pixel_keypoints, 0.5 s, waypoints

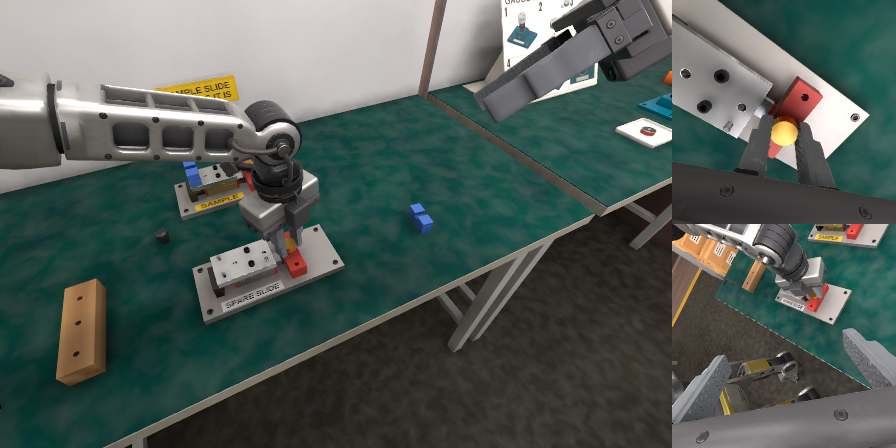R 145 -114 290, -74 47 48, 31 -39 87, 110. L -80 33 535, 0 68 73, 67 -54 51, 23. Base. Camera 1284, 0 -69 -73

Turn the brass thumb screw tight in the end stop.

R816152501 L443446501457529477446525526 B500500500
